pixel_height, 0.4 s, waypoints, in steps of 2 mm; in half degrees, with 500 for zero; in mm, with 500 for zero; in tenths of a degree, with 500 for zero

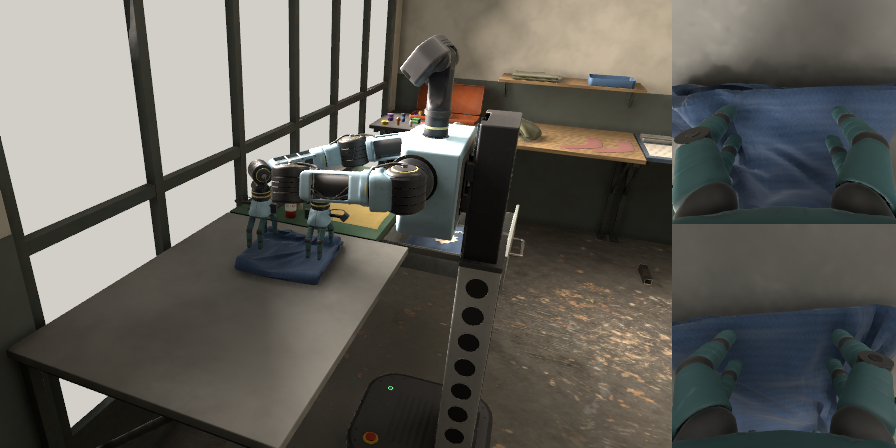R -219 719 1511, 0 100 0, 30 0 96, 99, tips 19 -58 131, 19 58 131, -19 58 131, -19 -58 131. L -32 720 1452, 1 100 0, -30 0 -96, 99, tips 19 58 132, 19 -57 131, -19 -58 131, -19 57 131. Base. Camera 1512, 1 40 91, 100 -3 0

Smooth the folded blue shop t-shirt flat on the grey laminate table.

R262241387500500500501t500500500i500501500m500501500r500499500 L319251386500499500501t500500500i500499500m500499500r500501500 B500500500
